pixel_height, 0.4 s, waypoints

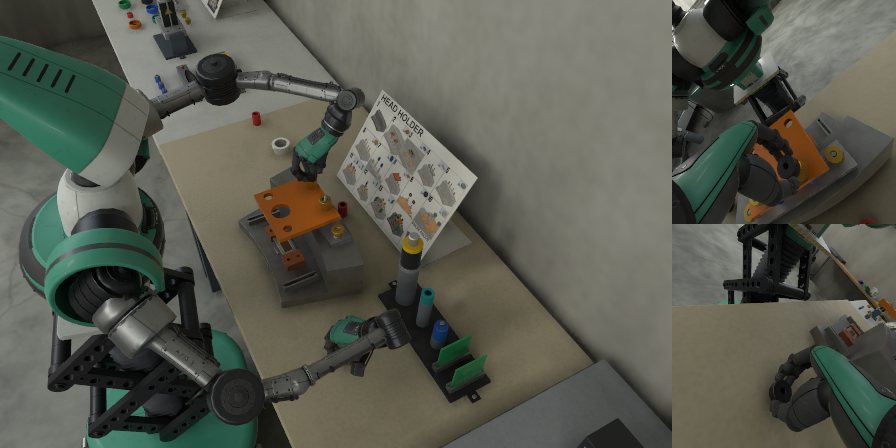R 11 1149 635, -1 100 1, -83 -1 56, 25, tips 16 27 124, 25 66 125, 6 68 125, -10 43 56, -22 42 51. L -67 943 1036, 2 100 0, 91 -2 41, 28, tips 16 -26 125, 25 -69 126, 6 -69 126, -10 -43 56, -22 -42 51. Base. Camera 1168, 0 74 67, 100 1 0

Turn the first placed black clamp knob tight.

R343355019500500500485t502531488i497485496m499484493r500500500l500500500 L310171225500400500508t500504500i500496500m500495500r500500500l501500501 B500500500
